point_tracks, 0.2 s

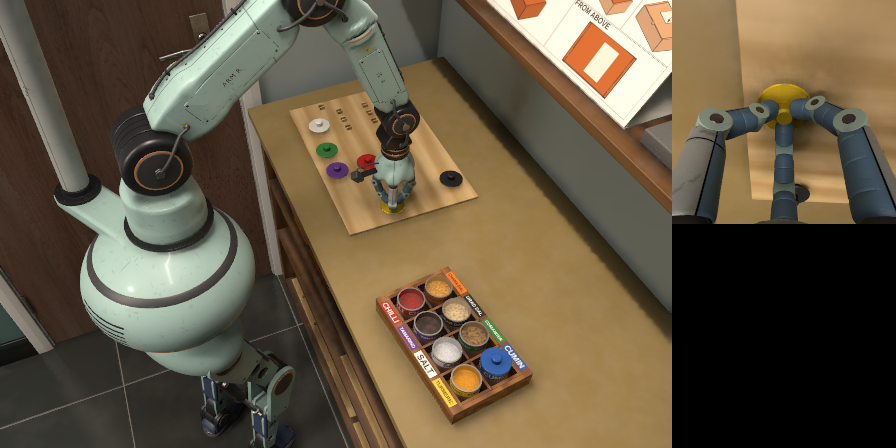R 129 -53 1449, 4 66 75, 10 -75 65, 11, tips 0 -14 146, 13 7 146, -11 7 146. Base. Camera 1090, -4 -66 -75
0: (393.6, 160.9, 1.359)
1: (391.6, 204.7, 1.439)
2: (392.1, 194.6, 1.460)
3: (0.000, -0.014, 0.146)
4: (0.013, 0.007, 0.146)
5: (-0.011, 0.007, 0.146)
base: (0.000, 0.000, 0.000)

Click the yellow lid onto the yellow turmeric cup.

0: (393.7, 157.8, 1.351)
1: (391.6, 200.1, 1.435)
2: (392.0, 193.7, 1.448)
3: (0.000, 0.004, 0.136)
4: (-0.010, -0.006, 0.130)
5: (0.010, -0.006, 0.131)
